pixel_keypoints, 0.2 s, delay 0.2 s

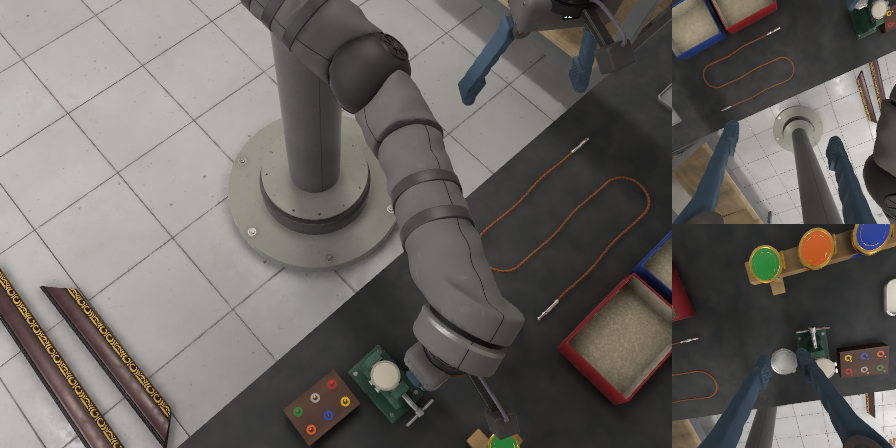R 132 183 771, 5 37 93, -79 58 -19, 36. L 227 -170 720, -1 40 92, -99 12 -6, 124. Camera 880, 1 -40 -92

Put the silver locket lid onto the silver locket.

R606689486604683492585736487
